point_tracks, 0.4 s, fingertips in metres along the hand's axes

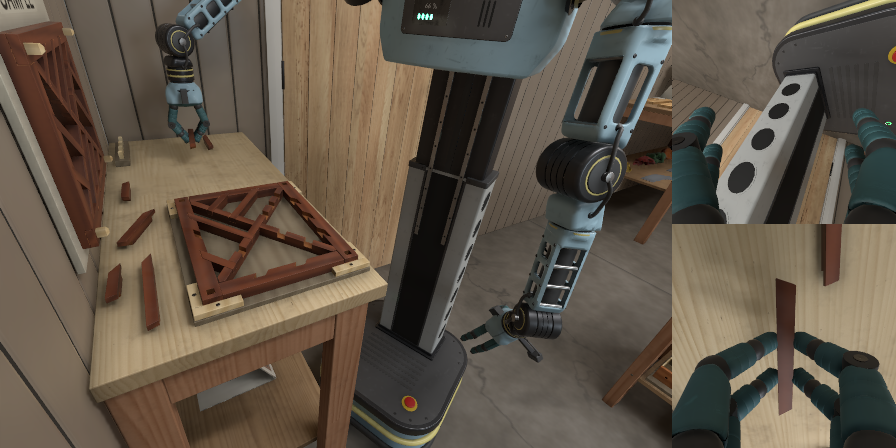R -384 -234 871, -7 85 52, 92 -16 37, 9, tips 19 -11 131, 19 14 131, -19 14 130, -19 -11 131. L 398 274 859, 0 37 93, -83 52 -21, 112, tips 19 66 131, 19 -66 131, -19 -66 131, -19 66 131. Base. Camera 1220, 6 -85 -52
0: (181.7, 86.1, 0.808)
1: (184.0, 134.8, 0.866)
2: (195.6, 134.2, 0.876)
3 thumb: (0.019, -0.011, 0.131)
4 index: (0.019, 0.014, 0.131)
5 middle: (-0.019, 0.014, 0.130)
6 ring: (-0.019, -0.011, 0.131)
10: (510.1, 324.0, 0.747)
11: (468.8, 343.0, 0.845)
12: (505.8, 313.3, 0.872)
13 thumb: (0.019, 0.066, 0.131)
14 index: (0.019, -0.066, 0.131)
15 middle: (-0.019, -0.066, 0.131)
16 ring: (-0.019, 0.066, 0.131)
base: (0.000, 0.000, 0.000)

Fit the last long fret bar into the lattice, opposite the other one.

0: (196.0, 96.8, 0.711)
1: (199.7, 150.6, 0.771)
2: (208.7, 150.4, 0.776)
3 thumb: (0.019, -0.001, 0.126)
4 index: (0.019, -0.002, 0.124)
5 middle: (-0.019, -0.002, 0.124)
6 ring: (-0.019, 0.003, 0.124)
10: (510.0, 324.0, 0.747)
11: (468.7, 343.0, 0.845)
12: (505.7, 313.2, 0.872)
